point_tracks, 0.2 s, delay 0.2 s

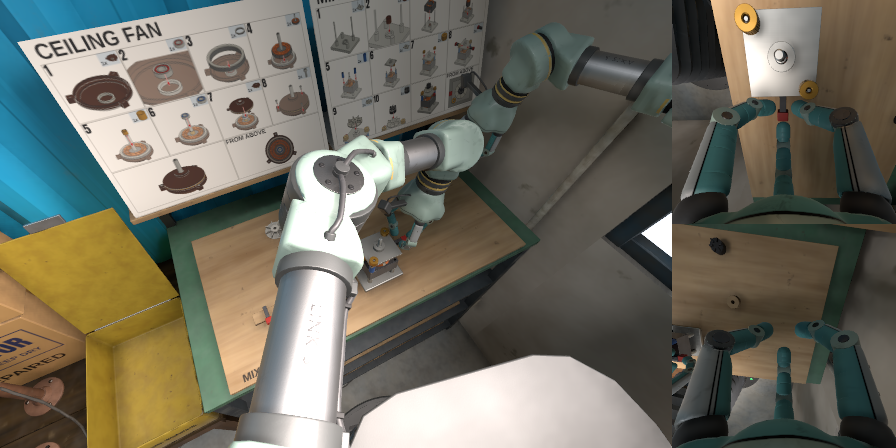R 301 -185 723, -16 40 90, 99 3 16, 30, tips 0 -23 146, 20 11 147, -19 11 147. L 148 26 675, -18 65 74, -81 -53 27, 23, tips 0 18 146, 17 -10 146, -17 -11 146. Base. Camera 683, -1 -58 -82
0: (494.6, 107.0, 0.614)
1: (452.9, 144.1, 0.719)
2: (472.3, 145.5, 0.727)
3: (0.000, -0.023, 0.146)
4: (0.020, 0.011, 0.147)
5: (-0.019, 0.011, 0.147)
10: (423.1, 195.5, 0.587)
11: (393.8, 229.6, 0.681)
12: (410.5, 240.0, 0.669)
13: (0.000, 0.018, 0.146)
14: (0.017, -0.010, 0.146)
15: (-0.017, -0.011, 0.146)
base: (0.000, 0.000, 0.000)

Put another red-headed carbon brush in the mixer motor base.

0: (494.6, 107.0, 0.614)
1: (452.9, 144.0, 0.719)
2: (472.3, 145.5, 0.727)
4: (0.019, 0.011, 0.147)
5: (-0.020, 0.011, 0.147)
10: (423.7, 194.0, 0.583)
11: (393.7, 228.3, 0.678)
12: (411.4, 239.2, 0.665)
13: (0.000, 0.021, 0.147)
14: (0.018, -0.010, 0.146)
15: (-0.018, -0.011, 0.146)
